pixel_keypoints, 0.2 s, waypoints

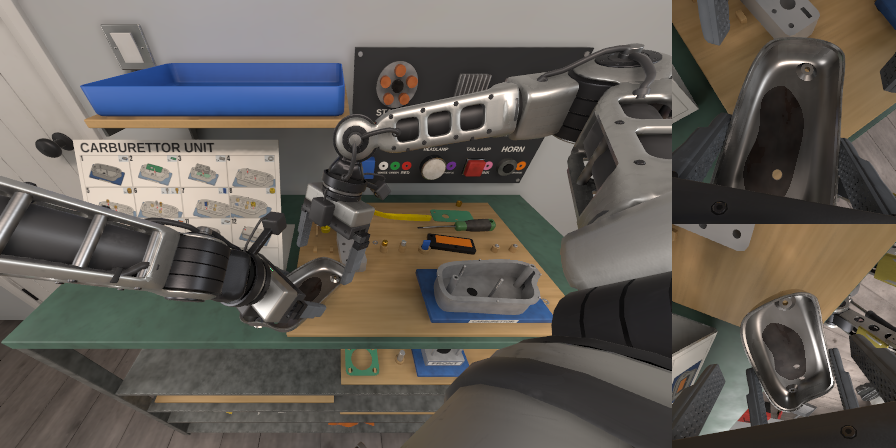R -22 59 432, -25 87 42, 69 46 -56, 110. L -65 120 428, 40 36 84, 71 45 -53, 89. Base. Head -33 40. Camera 451, 0 -77 -64

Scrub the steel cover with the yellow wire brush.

R524438520475502501530558549 L410584485475623513441568487
